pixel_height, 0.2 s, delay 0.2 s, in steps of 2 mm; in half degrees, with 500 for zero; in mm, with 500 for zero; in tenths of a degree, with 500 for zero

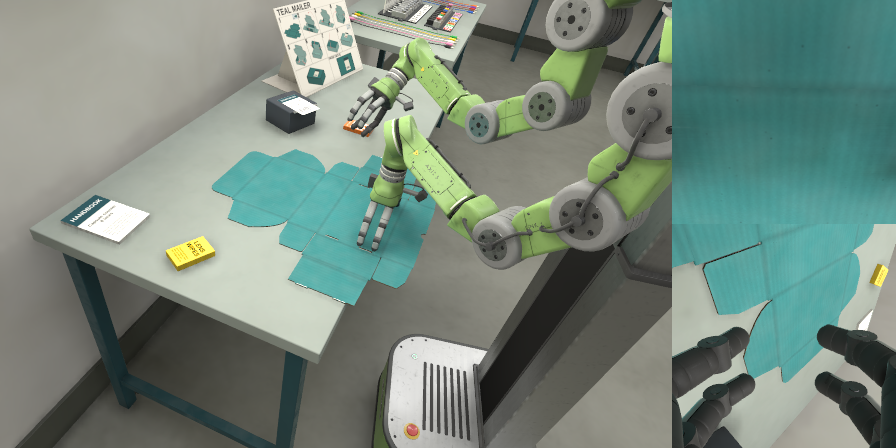R 142 583 1113, -56 65 -51, -28 -73 -63, 44, tips 18 -30 147, 18 30 147, -18 30 147, -18 -29 147. L 203 706 839, 0 100 0, -37 0 -93, 126, tips 18 94 132, 18 -95 133, -18 -95 133, -18 95 133. Base. Camera 1506, 9 65 76, 99 -13 0

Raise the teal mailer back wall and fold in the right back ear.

R357124461500500500501t500500499i500500500m500500500r500500500 L382231394498500498500t500493505i500511507m500511507r500488507 B500500500
